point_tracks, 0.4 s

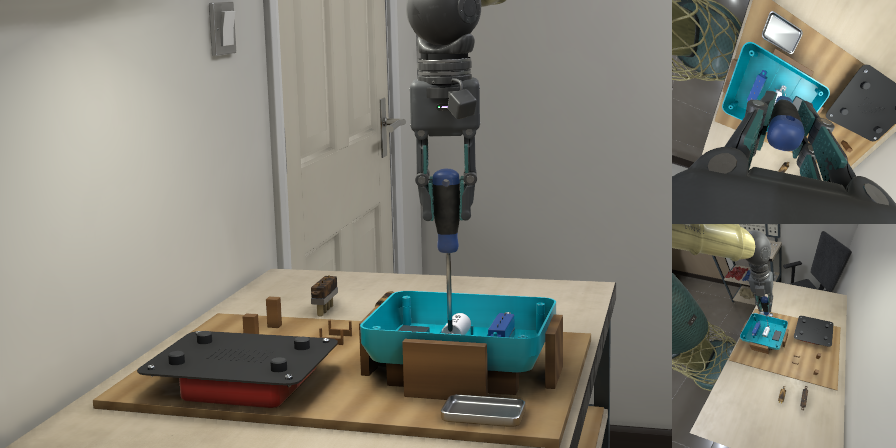R 134 -27 1323, 4 98 20, -99 1 12, 31. Base. Camera 1339, -4 -98 -20
0: (444.1, 101.6, 1.299)
1: (466.9, 200.6, 1.320)
2: (424.8, 201.2, 1.326)
base: (0.000, 0.000, 0.000)

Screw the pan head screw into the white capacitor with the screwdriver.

0: (444.0, 94.6, 1.297)
1: (451.8, 193.1, 1.327)
2: (439.2, 195.3, 1.315)
